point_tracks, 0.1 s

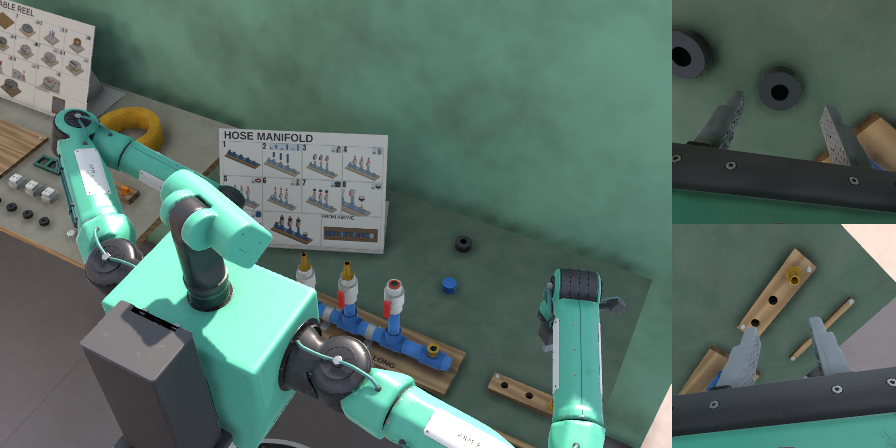R 429 259 1493, 4 70 71, 32 67 -67, 46. L -240 104 1865, 4 70 72, 100 -3 -2, 72. Base. Camera 1443, -5 -70 -71
0: (565.9, 318.6, 1.407)
1: (546.4, 343.0, 1.515)
2: (563.9, 369.6, 1.471)
10: (229.8, 231.9, 1.779)
11: (255.3, 265.4, 1.863)
12: (217.7, 266.4, 1.866)
base: (0.000, 0.000, 0.000)

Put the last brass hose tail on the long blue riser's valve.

0: (569.9, 336.2, 1.435)
1: (551.0, 358.9, 1.543)
2: (568.3, 385.6, 1.499)
10: (229.8, 231.9, 1.779)
11: (255.3, 265.5, 1.863)
12: (217.7, 266.4, 1.866)
